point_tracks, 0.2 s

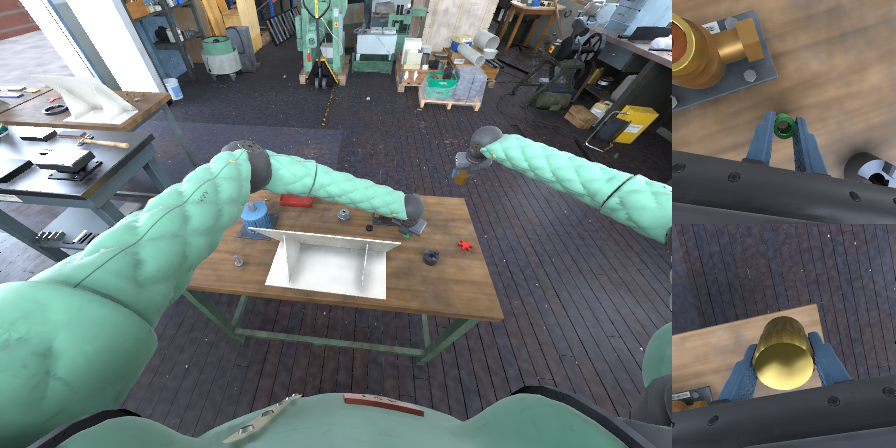R 505 -196 968, 12 34 93, 99 3 -14, 53. L 283 30 959, 23 38 89, 79 46 -40, 21. Head -3 49. Camera 1635, -1 -65 -76
0: (473.9, 156.0, 0.856)
1: (451.9, 173.9, 0.973)
2: (471.2, 173.9, 0.963)
10: (407.8, 218.5, 0.852)
11: (411.4, 233.1, 0.951)
12: (402.0, 228.2, 0.967)
head: (-0.046, 0.850)

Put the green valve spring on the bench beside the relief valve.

0: (474.2, 155.7, 0.854)
1: (453.5, 173.6, 0.971)
2: (470.0, 173.6, 0.962)
10: (407.0, 220.0, 0.858)
11: (409.5, 233.6, 0.959)
12: (402.6, 230.0, 0.971)
